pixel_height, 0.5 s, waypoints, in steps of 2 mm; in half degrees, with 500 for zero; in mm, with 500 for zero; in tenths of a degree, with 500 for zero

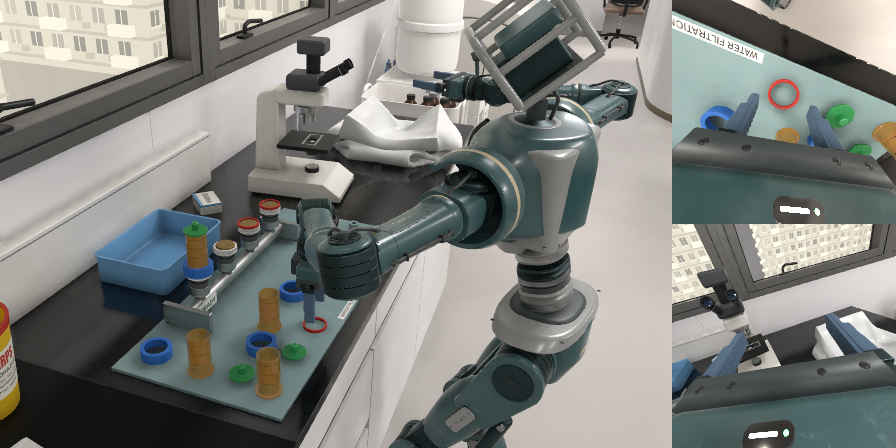R 273 467 1845, -81 1 58, 58 -1 81, 110. L -21 753 1119, 1 100 1, -23 1 -97, 67. Base. Camera 1662, 1 45 89, 100 -3 0

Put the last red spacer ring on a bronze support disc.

R427078598 L315319437
